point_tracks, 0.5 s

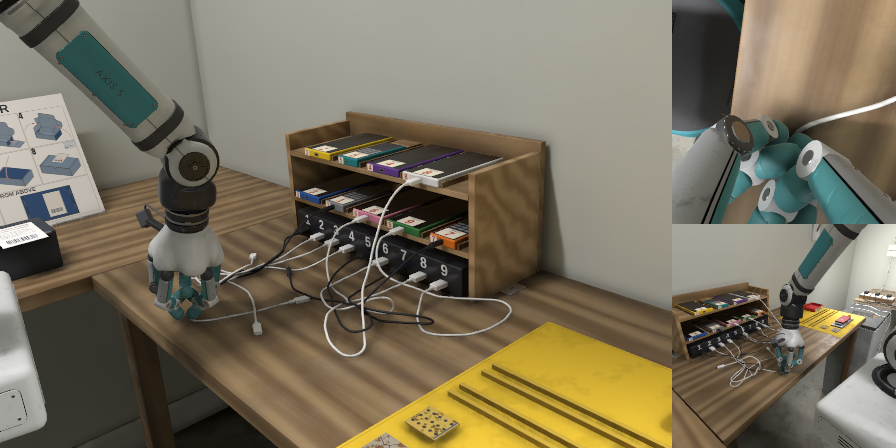R -226 131 985, -12 88 45, 99 14 -1, 6, tips 0 -9 146, -21 7 90, 7 8 147, 13 2 114, 8 -7 116. Base. Camera 459, -7 -94 -34
0: (185.5, 240.9, 0.931)
1: (175.5, 309.5, 0.985)
2: (192.5, 312.0, 0.985)
3: (0.000, -0.009, 0.146)
4: (-0.021, 0.007, 0.090)
5: (0.007, 0.008, 0.147)
6: (0.013, 0.002, 0.114)
7: (0.008, -0.007, 0.116)
base: (0.000, 0.000, 0.000)

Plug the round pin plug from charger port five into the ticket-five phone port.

0: (178.7, 225.3, 0.914)
1: (168.1, 296.0, 0.968)
2: (186.4, 298.7, 0.968)
4: (-0.020, 0.007, 0.093)
5: (0.006, 0.008, 0.147)
6: (0.010, -0.012, 0.101)
7: (0.015, 0.004, 0.101)
